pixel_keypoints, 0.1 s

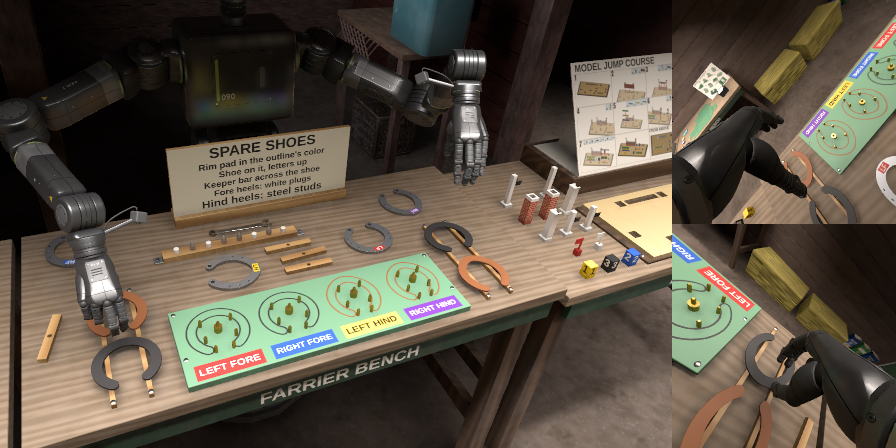R -435 188 1107, -7 81 59, 47 55 -69, 31, tips 15 24 124, 24 70 125, 6 71 125, -10 40 66, -21 39 59. L 267 -132 1270, -8 80 59, -7 -59 80, 96, tips 15 12 123, 21 -106 124, 4 -106 125, -13 -107 122, -28 -104 102. Base. Camera 920, 7 -81 -59

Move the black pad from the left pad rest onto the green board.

R272586513280639514284668510t500498500i500501500m500501500r500500500l500500500 L627339500 B500500500
